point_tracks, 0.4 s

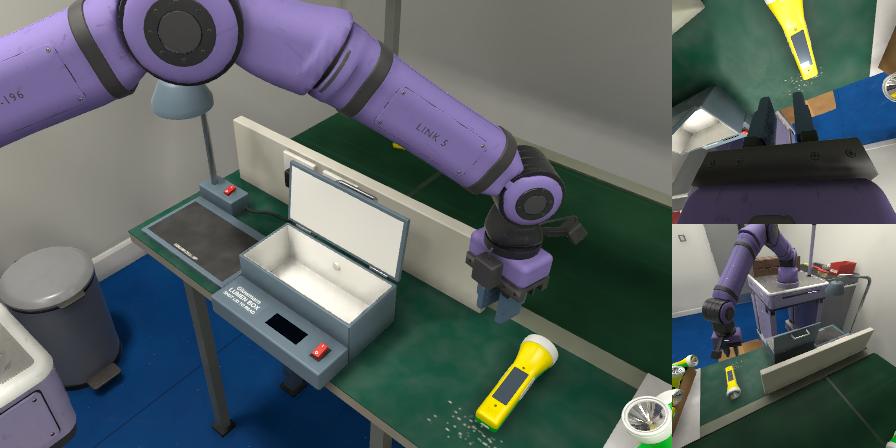R 221 108 824, 0 81 58, 55 49 -68, 24. Camera 1529, -1 -78 -63
0: (513.0, 231.2, 0.754)
1: (486.3, 293.2, 0.839)
2: (509.9, 311.9, 0.809)

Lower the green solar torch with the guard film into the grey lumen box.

0: (517.3, 286.7, 0.758)
1: (487.8, 340.5, 0.845)
2: (516.0, 357.4, 0.822)
